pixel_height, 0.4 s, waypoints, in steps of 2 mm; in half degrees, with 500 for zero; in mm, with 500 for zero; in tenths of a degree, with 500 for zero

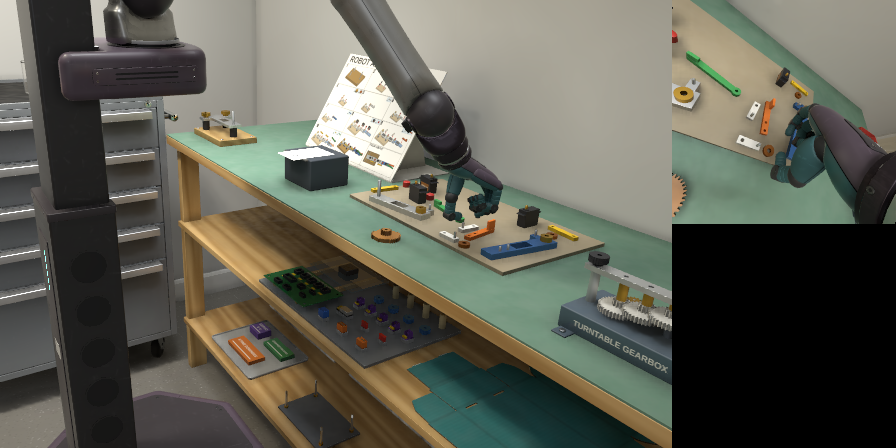R 257 393 1065, 0 100 0, 91 0 41, 16, tips 17 25 107, 17 69 107, 6 44 74, -10 40 66, -21 39 59. Base. Camera 1301, 1 36 93, 100 -4 0

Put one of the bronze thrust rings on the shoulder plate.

R464246428500500500499t500500500i500500500m500500499r500501500l500500500 B500500500
